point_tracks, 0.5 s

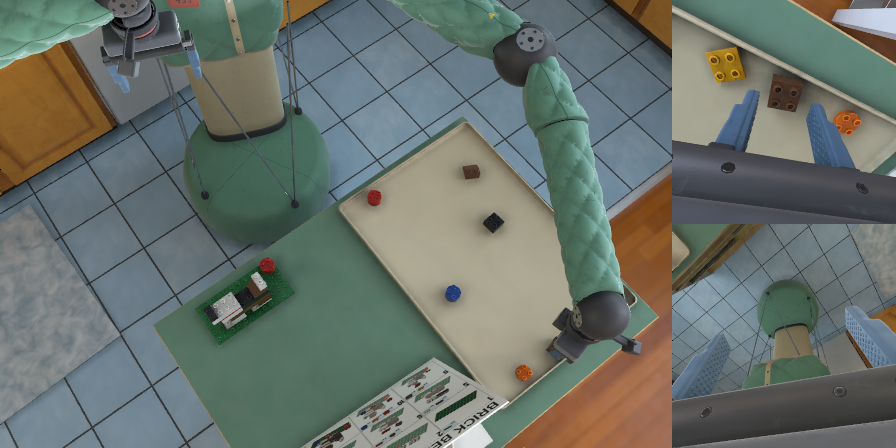R -291 -245 1084, 3 41 91, -97 22 -7, 110. L 448 234 1283, 2 40 92, -65 71 -29, 47. Camera 1335, -3 -40 -91
0: (137.6, 26.2, 0.975)
1: (198.2, 67.7, 1.088)
2: (120.5, 83.5, 1.080)
10: (583.1, 326.5, 1.173)
11: (554.0, 355.0, 1.273)
12: (572.5, 329.2, 1.292)

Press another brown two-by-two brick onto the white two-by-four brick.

0: (137.4, 26.5, 0.975)
1: (198.1, 67.9, 1.089)
2: (120.4, 83.6, 1.080)
10: (581.8, 327.4, 1.181)
11: (553.3, 355.8, 1.281)
12: (571.8, 330.1, 1.301)
